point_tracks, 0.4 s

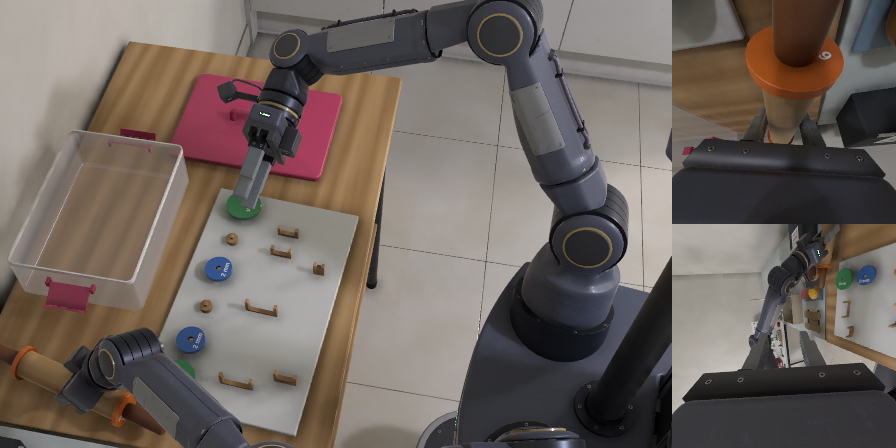R -130 -42 1242, -33 92 -20, 9 24 97, 44. L -416 255 1362, -59 32 74, -42 67 -62, 43. Base. Camera 1303, 0 -58 -81
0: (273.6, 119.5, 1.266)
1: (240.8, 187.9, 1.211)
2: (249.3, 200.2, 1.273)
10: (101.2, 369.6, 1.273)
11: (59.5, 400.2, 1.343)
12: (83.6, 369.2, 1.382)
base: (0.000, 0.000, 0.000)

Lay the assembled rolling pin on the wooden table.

0: (273.7, 119.4, 1.266)
1: (240.9, 187.8, 1.211)
2: (249.4, 200.2, 1.273)
10: (104.2, 374.5, 1.287)
11: (64.6, 402.1, 1.360)
12: (84.5, 376.1, 1.393)
